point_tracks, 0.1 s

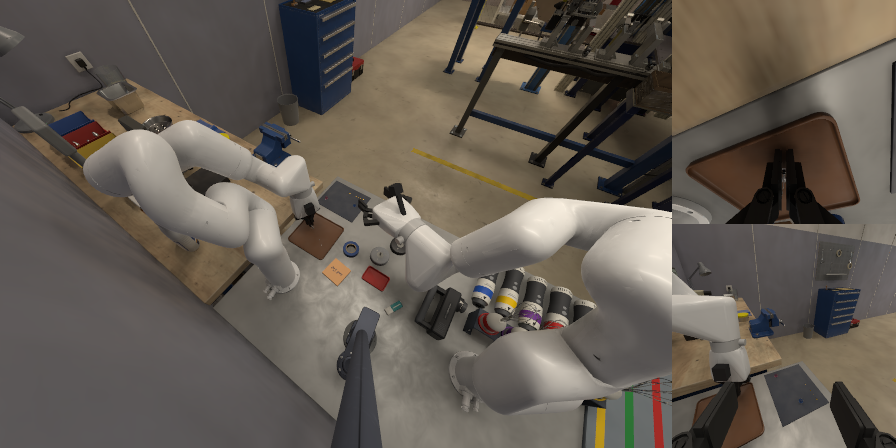R 118 -79 685, -51 -62 60, 85 -44 28, 89. L -108 -16 913, 10 66 75, 86 -44 27, 3. Camera 794, 0 -54 -84
0: (400.4, 221.4, 0.614)
1: (358.8, 204.7, 0.670)
2: (387.5, 190.3, 0.701)
10: (302.4, 197.2, 0.823)
11: (310.9, 217.9, 0.916)
12: (305.8, 220.4, 0.909)

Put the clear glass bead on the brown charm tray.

0: (400.4, 221.4, 0.614)
1: (358.8, 204.6, 0.670)
2: (387.5, 190.2, 0.701)
10: (302.3, 197.1, 0.823)
11: (312.2, 217.2, 0.917)
12: (304.5, 221.0, 0.908)
